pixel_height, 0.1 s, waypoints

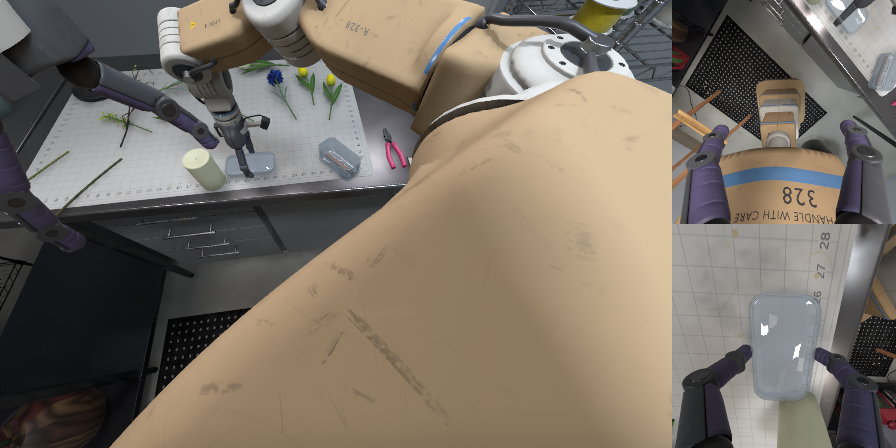R -242 500 436, 0 100 0, 13 0 -99, 69, tips 0 -44 146, 0 42 146. L -185 177 130, 0 100 0, 61 0 79, 126, tips 0 75 146, 0 -74 147. Camera 532, 0 90 43, 100 0 0

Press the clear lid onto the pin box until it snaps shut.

R249155058500501499484t500517498i500475496 L142180356500500500500
